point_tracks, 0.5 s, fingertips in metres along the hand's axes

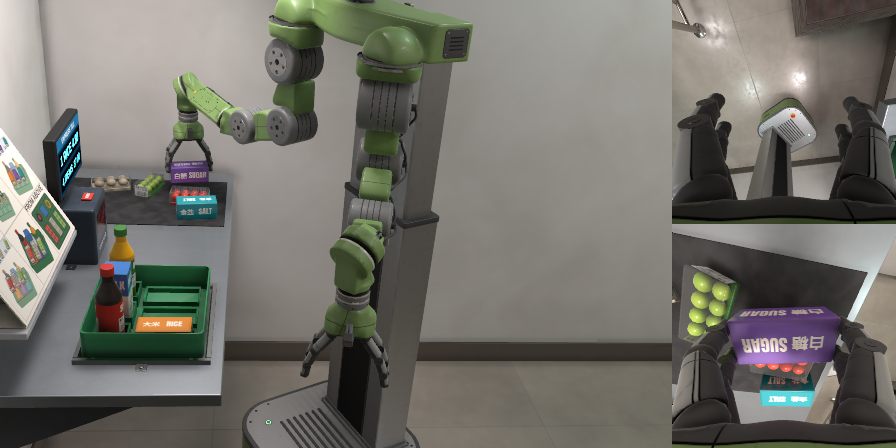R -465 -186 2301, -8 90 44, 95 -6 29, 112, tips 19 -65 149, 18 64 149, -18 64 149, -18 -64 150. L 18 274 1367, -7 90 43, -99 -11 7, 126, tips 18 74 147, 18 -74 147, -18 -74 147, -18 74 147. Base. Camera 968, 8 -90 -44
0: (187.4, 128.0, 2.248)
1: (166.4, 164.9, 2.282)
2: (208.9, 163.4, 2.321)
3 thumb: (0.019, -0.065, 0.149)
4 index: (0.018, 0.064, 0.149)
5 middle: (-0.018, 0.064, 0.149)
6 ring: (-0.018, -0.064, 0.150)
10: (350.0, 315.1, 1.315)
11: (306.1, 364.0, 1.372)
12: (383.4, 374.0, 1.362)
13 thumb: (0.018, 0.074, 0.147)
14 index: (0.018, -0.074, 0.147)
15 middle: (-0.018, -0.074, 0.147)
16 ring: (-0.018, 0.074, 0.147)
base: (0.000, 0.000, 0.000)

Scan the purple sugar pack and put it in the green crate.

0: (171.2, 129.3, 2.124)
1: (151.7, 167.7, 2.163)
2: (191.9, 167.3, 2.191)
3 thumb: (0.019, -0.036, 0.152)
4 index: (0.018, 0.018, 0.149)
5 middle: (-0.018, 0.018, 0.149)
6 ring: (-0.018, -0.019, 0.150)
10: (350.1, 315.9, 1.314)
11: (306.2, 364.8, 1.371)
12: (383.5, 374.8, 1.361)
